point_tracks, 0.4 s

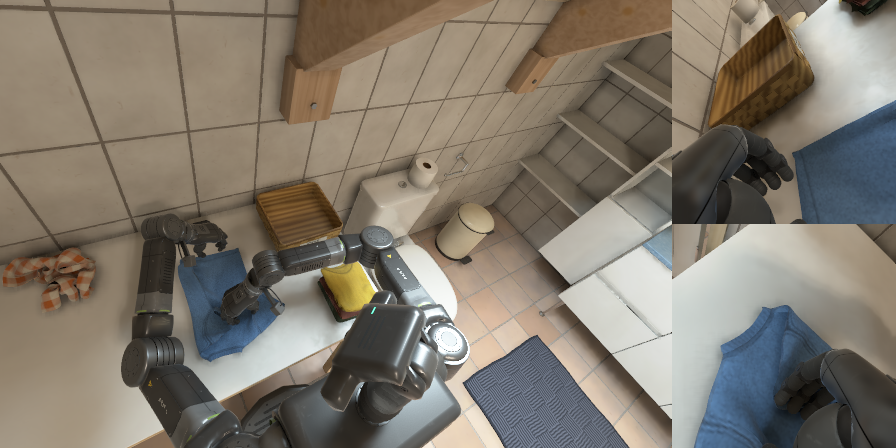R -266 266 966, -5 54 84, -88 37 -29, 36, tips 15 21 124, 21 72 125, 4 72 125, -12 73 122, -28 75 109. L -384 83 1024, -23 53 82, -77 41 -49, 36, tips 15 -21 124, 21 -72 125, 4 -73 125, -12 -73 122, -28 -75 109. Base. Camera 994, 23 -60 -76
0: (235.2, 300.3, 0.865)
1: (252.7, 310.2, 0.974)
2: (234.2, 318.9, 0.958)
3: (0.015, 0.021, 0.124)
4: (0.021, 0.072, 0.125)
5: (0.004, 0.072, 0.125)
6: (-0.012, 0.073, 0.122)
7: (-0.028, 0.075, 0.109)
10: (207.2, 229.9, 0.926)
11: (201.7, 253.9, 1.010)
12: (218.9, 245.7, 1.037)
13: (0.015, -0.021, 0.124)
14: (0.021, -0.072, 0.125)
15: (0.004, -0.073, 0.125)
16: (-0.012, -0.073, 0.122)
17: (-0.028, -0.075, 0.109)
base: (0.000, 0.000, 0.000)

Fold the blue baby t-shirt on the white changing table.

0: (242.9, 296.8, 0.874)
1: (258.5, 307.0, 0.983)
2: (240.5, 315.8, 0.966)
10: (214.8, 228.1, 0.936)
11: (208.7, 252.6, 1.019)
12: (225.1, 244.5, 1.047)
13: (0.015, -0.022, 0.124)
15: (0.004, -0.072, 0.125)
16: (-0.012, -0.072, 0.122)
17: (-0.028, -0.074, 0.109)
